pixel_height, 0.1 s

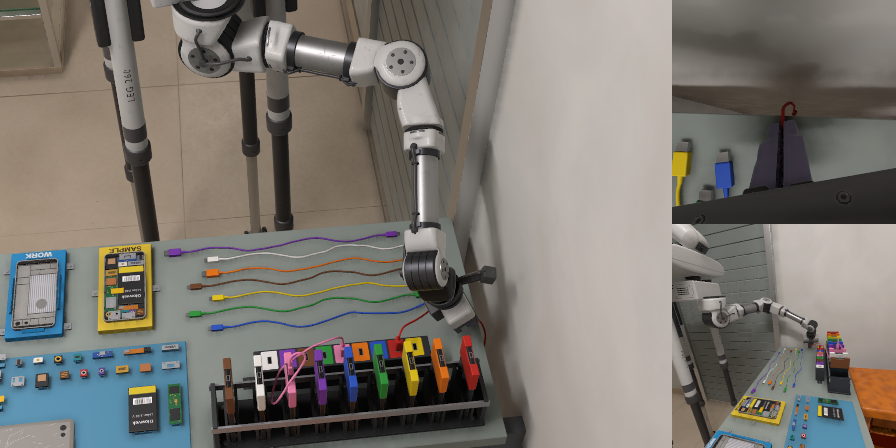R 288 1603 1111, 45 87 18, 36 1 -93, 2. Base. Camera 1624, 2 77 64, 100 -3 0

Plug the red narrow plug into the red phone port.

R465315039500506500498 B500500500
